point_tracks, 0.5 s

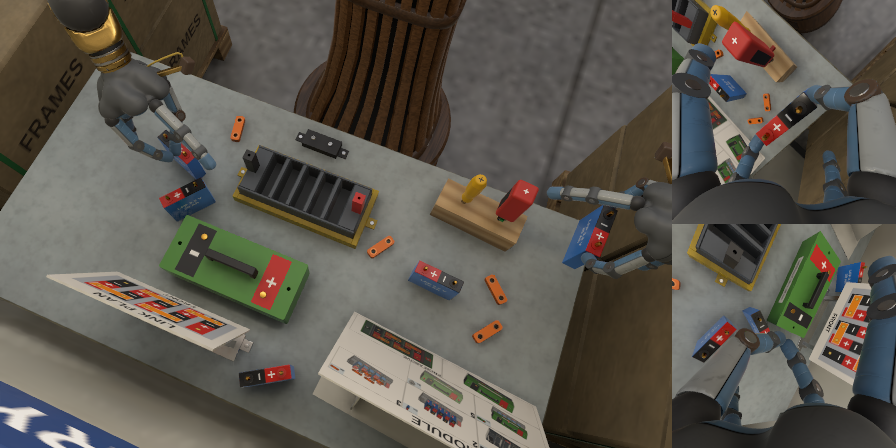R -317 -137 926, 26 71 66, -60 65 -46, 0, tips 0 -10 178, 132 0 168, 0 6 178, -132 0 168. L 475 11 871, -34 11 93, 48 -83 27, 93, tips 0 55 178, 119 0 176, 0 -57 178, -116 0 177. Base. Camera 1897, 0 -31 -95
0: (134.3, 95.3, 0.847)
1: (171.9, 147.8, 0.931)
2: (163.9, 153.9, 0.922)
3: (0.000, -0.010, 0.178)
4: (0.132, 0.000, 0.168)
5: (0.000, 0.006, 0.178)
6: (-0.132, 0.000, 0.168)
10: (666.9, 221.8, 0.759)
11: (611.6, 203.4, 0.886)
12: (590.5, 256.2, 0.855)
13: (0.000, 0.055, 0.178)
14: (0.119, 0.000, 0.176)
15: (0.000, -0.057, 0.178)
16: (-0.116, 0.000, 0.177)
base: (0.000, 0.000, 0.000)

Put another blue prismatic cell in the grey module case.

0: (132.8, 93.5, 0.853)
1: (169.3, 144.2, 0.942)
2: (164.0, 150.8, 0.930)
3: (0.000, -0.008, 0.177)
5: (0.000, 0.002, 0.176)
10: (615.9, 234.3, 0.711)
11: (562.4, 216.4, 0.836)
12: (542.8, 266.0, 0.809)
13: (0.000, 0.023, 0.166)
14: (0.115, 0.000, 0.177)
15: (0.001, -0.011, 0.159)
